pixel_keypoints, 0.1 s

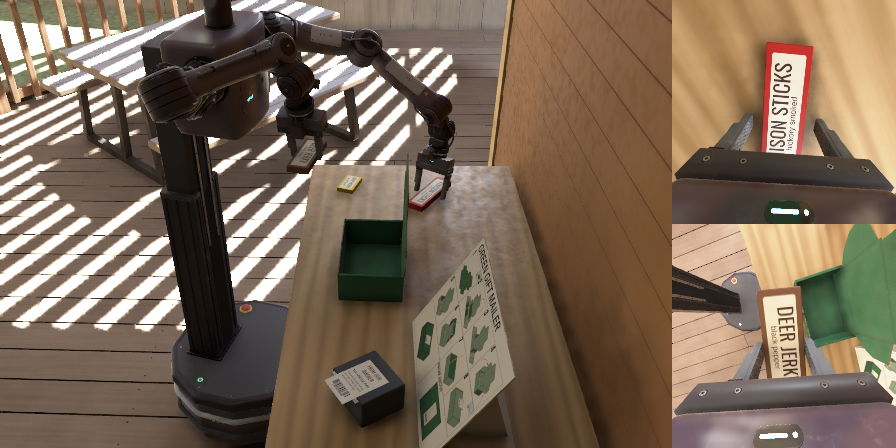R -71 -174 1641, 9 69 72, 96 14 -25, 55. L 302 -105 2157, -11 91 40, -80 -32 50, 85. Base. Camera 1950, -2 -83 -56

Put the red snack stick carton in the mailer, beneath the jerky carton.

R464333500457389499483395500 L599397500579444499606456501 B500500500
